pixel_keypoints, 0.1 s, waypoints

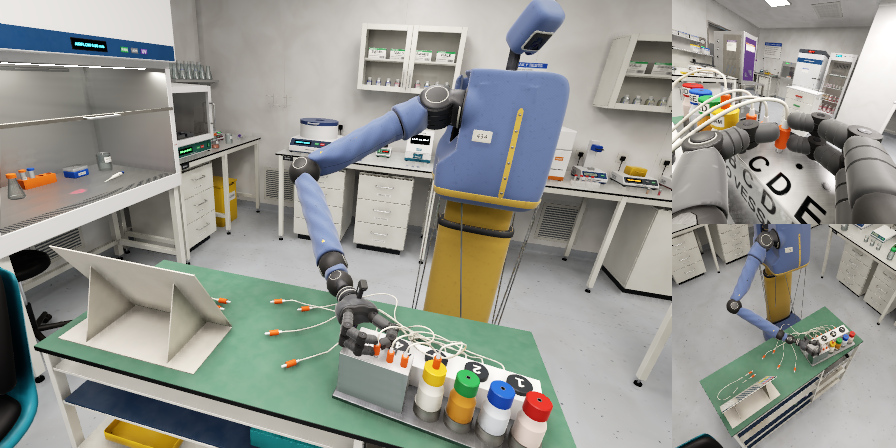R 94 276 805, 32 39 -86, -93 -5 -36, 7, tips 0 -16 158, 15 13 160, -15 13 160. Base. Camera 718, 6 -92 -38

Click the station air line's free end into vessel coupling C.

R521635502545684501537686504t500514491i500489494m500488493 B500500500
